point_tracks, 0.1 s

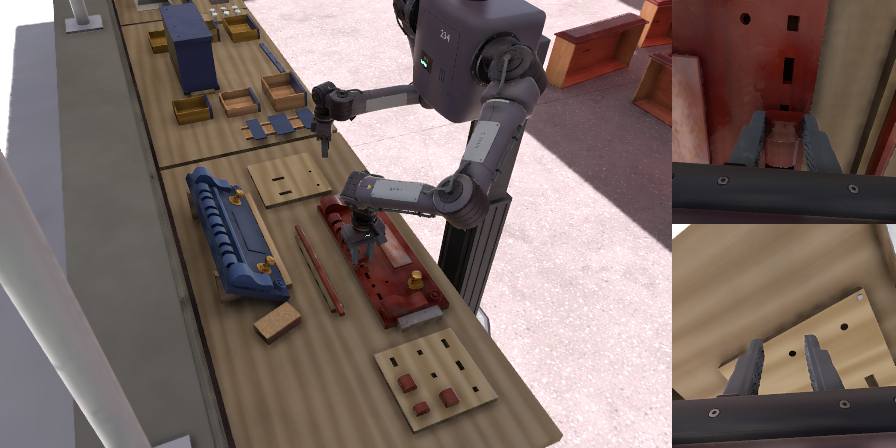R -35 -248 1784, -1 73 68, -7 68 -73, 37. L 73 93 1490, -1 73 68, -93 25 -28, 33. Base. Camera 1137, 1 -73 -68
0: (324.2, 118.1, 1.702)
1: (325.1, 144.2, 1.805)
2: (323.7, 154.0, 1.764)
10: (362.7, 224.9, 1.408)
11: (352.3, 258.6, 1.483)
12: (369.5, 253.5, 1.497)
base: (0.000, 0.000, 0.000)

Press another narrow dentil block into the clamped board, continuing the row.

0: (324.3, 118.1, 1.702)
1: (325.2, 144.2, 1.805)
2: (323.8, 154.0, 1.763)
10: (363.2, 226.1, 1.409)
11: (358.0, 258.1, 1.488)
12: (364.5, 256.2, 1.494)
